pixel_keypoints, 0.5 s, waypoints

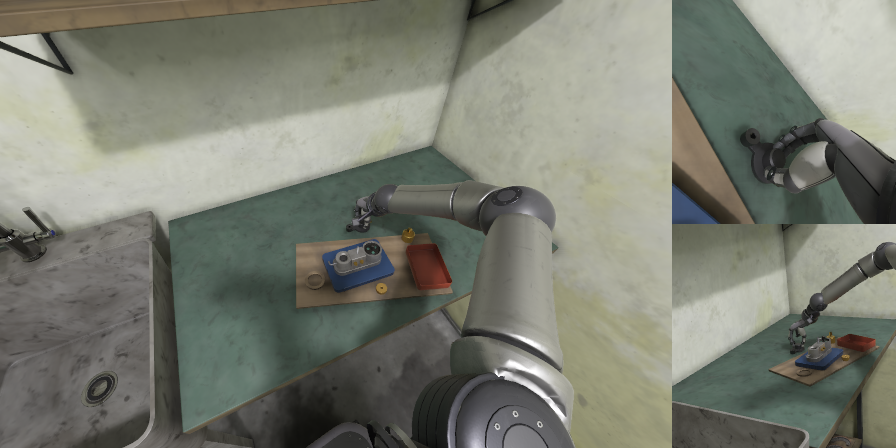R 82 -7 839, 0 67 74, -34 -70 63, 20, tips 13 23 104, 20 56 105, 5 55 105, -8 36 47. Base. Head -30 48. Camera 646, 0 -67 -74

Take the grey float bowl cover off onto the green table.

R529452501529504497523488504t500498500i500502500m500502500r500500500 B500500500 E501500
